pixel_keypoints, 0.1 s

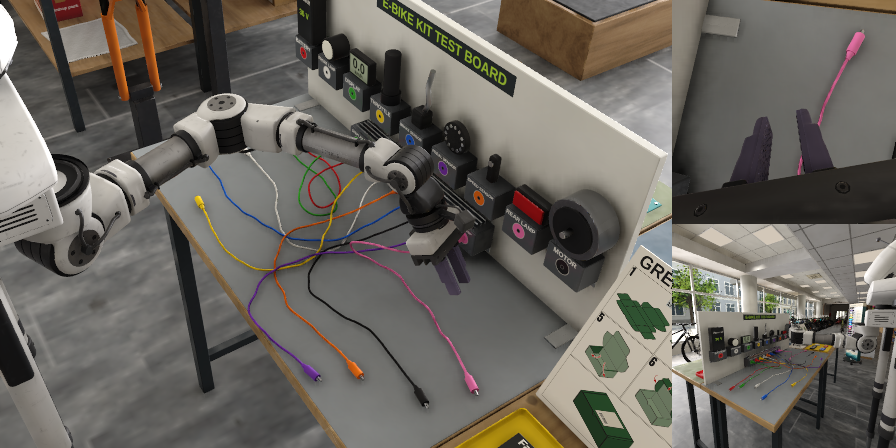R 210 100 1294, 41 84 35, -57 54 -62, 25. Base. Camera 1036, 0 -75 -67

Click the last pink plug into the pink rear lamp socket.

R602515487632598481616619484 B500500500
